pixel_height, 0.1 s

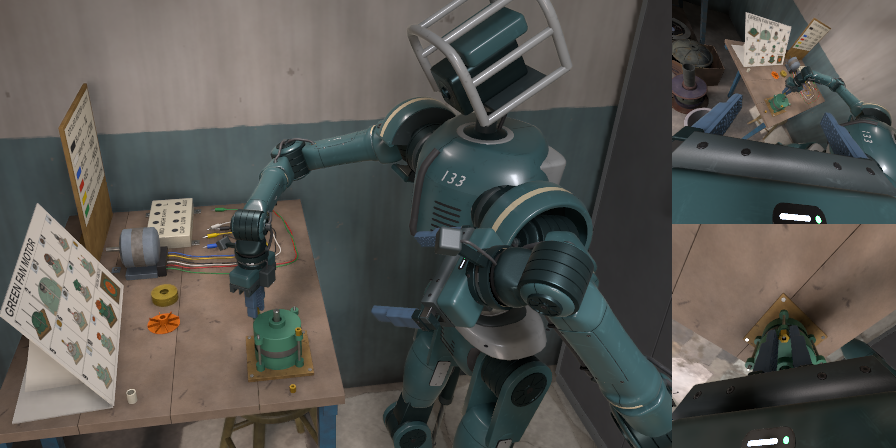R -170 867 1107, 0 100 0, 42 0 91, 18. L 88 468 665, -64 43 63, 49 -40 77, 110. Base. Camera 973, 0 51 86, 100 0 0

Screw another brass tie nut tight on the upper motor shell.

R255307107500461500500 L405274505 B500500500
